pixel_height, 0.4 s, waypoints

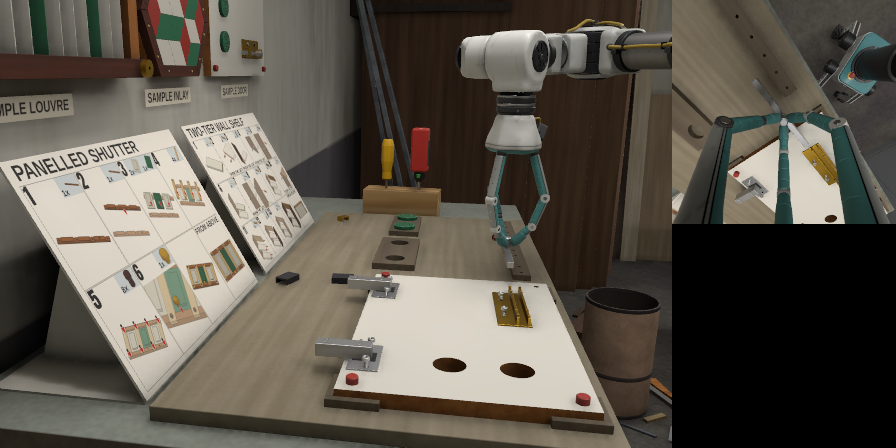R 283 265 1017, 0 100 0, 24 0 -97, 8, tips 0 -12 199, 9 5 199, -8 4 199. Base. Camera 360, 0 23 97, 100 -1 0

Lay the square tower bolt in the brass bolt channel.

R516261094500502500492t500512496i482489492m517492493 B500500500
